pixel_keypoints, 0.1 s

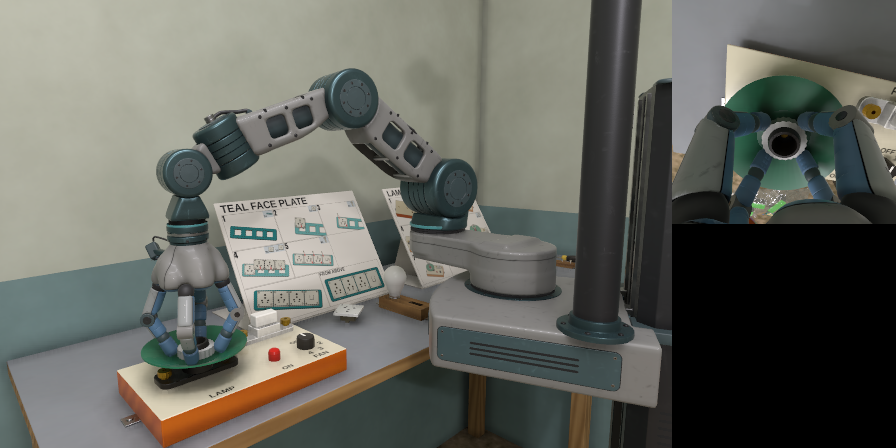R -216 183 715, 2 99 15, 99 -4 13, 52, tips 0 -35 158, 36 0 158, 0 36 158, -35 0 158. Base. Camera 374, -2 -99 -15

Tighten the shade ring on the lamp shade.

R355564500342677505378675495t500509497i486500495m500486494r514500494 B500500500
